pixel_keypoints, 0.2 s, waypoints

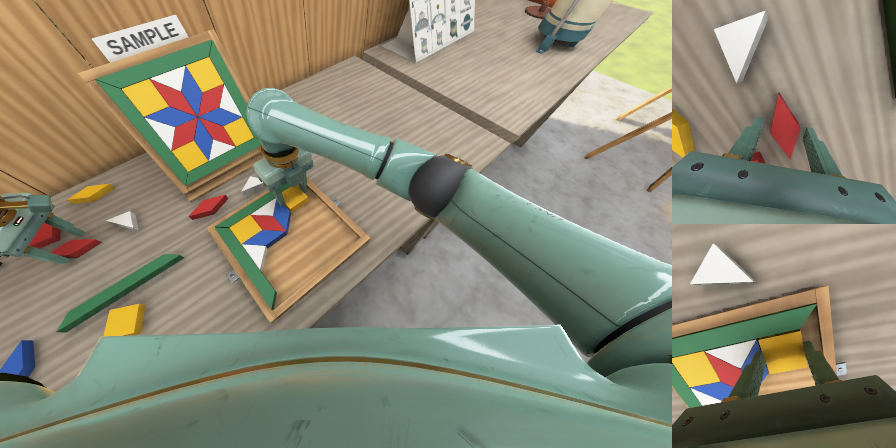R -107 -73 547, -1 49 87, 76 -56 33, 53. L -595 47 496, 0 48 88, 3 88 -48, 56. Base. Camera 484, 0 -48 -88

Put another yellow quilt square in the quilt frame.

R446399499441468496468441502 L161489500228542520236519481 B500500500
